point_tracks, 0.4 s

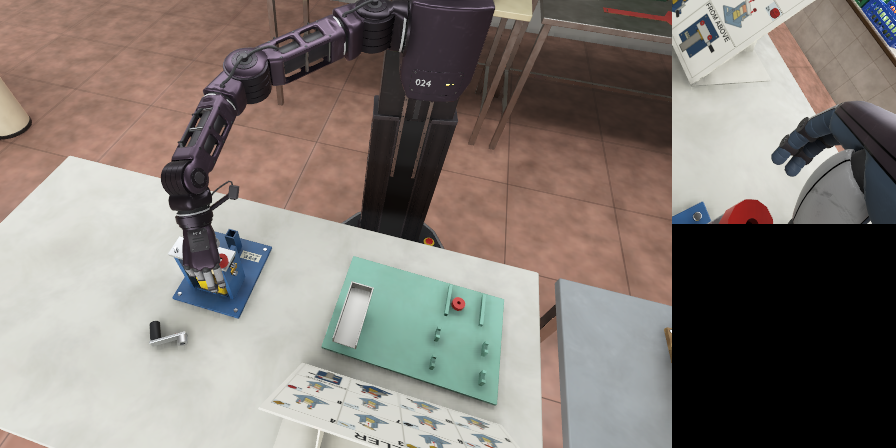R -236 99 784, -1 61 79, 24 77 -59, 58, tips 7 -5 103, 20 66 105, 5 65 105, -8 34 55, -18 33 50. Base. Camera 860, 3 -60 -80
0: (201.6, 237.6, 0.689)
1: (215.8, 256.4, 0.807)
2: (218.1, 289.3, 0.761)
3: (0.007, -0.005, 0.103)
4: (0.020, 0.066, 0.105)
5: (0.005, 0.065, 0.105)
6: (-0.008, 0.034, 0.055)
7: (-0.018, 0.033, 0.050)
base: (0.000, 0.000, 0.000)

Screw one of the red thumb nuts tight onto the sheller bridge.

0: (195.9, 230.3, 0.698)
1: (211.4, 256.4, 0.807)
2: (212.5, 275.2, 0.780)
3: (0.026, 0.028, 0.101)
7: (-0.018, 0.033, 0.049)
base: (0.000, 0.000, 0.003)
